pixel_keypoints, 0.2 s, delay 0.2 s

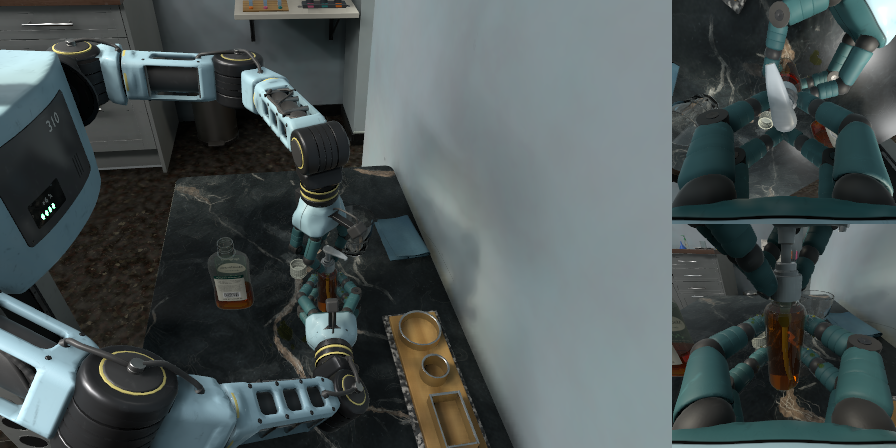R -16 113 811, -8 -62 78, 100 -5 7, 29, tips 19 -22 130, 19 24 131, -19 23 131, -19 -22 130. L -28 55 786, -2 74 67, -68 48 -55, 17, tips 19 17 130, 19 -16 131, -19 -5 127, -19 5 127. Base. Camera 717, 3 -76 -65

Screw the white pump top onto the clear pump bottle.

R495674501481592501500591500t500530485i500456473m500456472r500542474 L494463506486540520498543491t500472484i500542470m500530477r500470477 B500500500
